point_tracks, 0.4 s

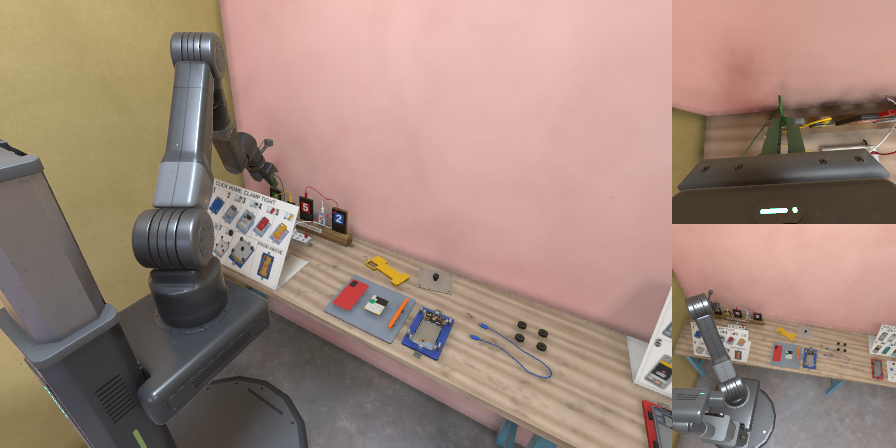R -245 -159 1297, 29 45 84, 84 29 -45, 8. Base. Camera 711, 2 -85 -52
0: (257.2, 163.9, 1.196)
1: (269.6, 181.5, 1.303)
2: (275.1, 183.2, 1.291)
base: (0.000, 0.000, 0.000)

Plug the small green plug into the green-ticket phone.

0: (257.7, 166.4, 1.201)
1: (270.5, 184.3, 1.306)
2: (274.5, 185.6, 1.297)
